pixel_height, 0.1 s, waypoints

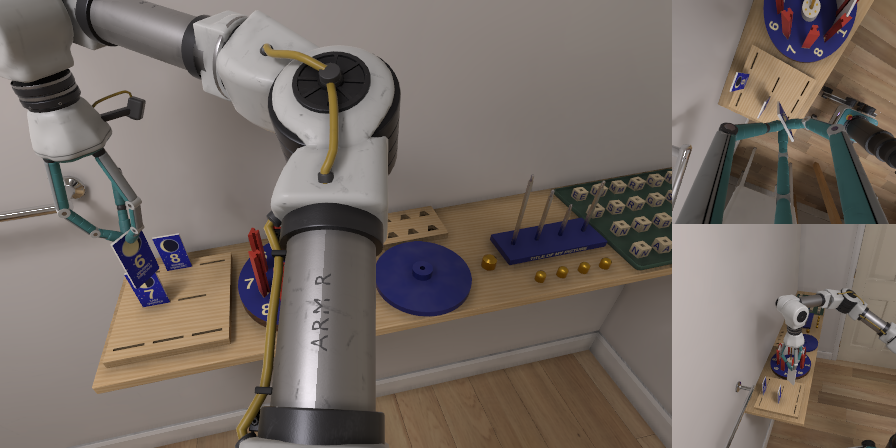R -335 366 444, -1 100 1, 14 1 -99, 0, tips 0 -6 198, 7 4 199, -4 1 198. Base. Camera 592, -4 64 77, 100 7 0

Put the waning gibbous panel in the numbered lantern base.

R161213231503407499525t500517493i474485487m524488488 B500500500
